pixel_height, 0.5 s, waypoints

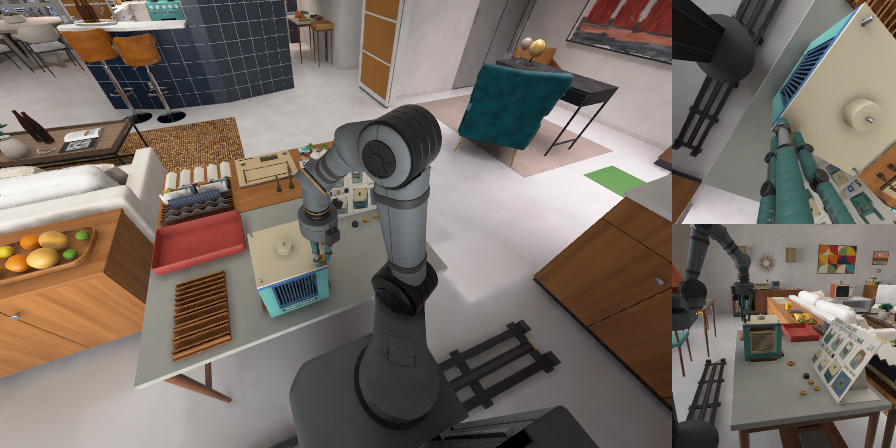R -46 624 427, 0 100 0, -99 0 -15, 25. Base. Camera 874, 0 74 67, 100 0 0

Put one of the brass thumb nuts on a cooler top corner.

R320258244500502500475 B500501500
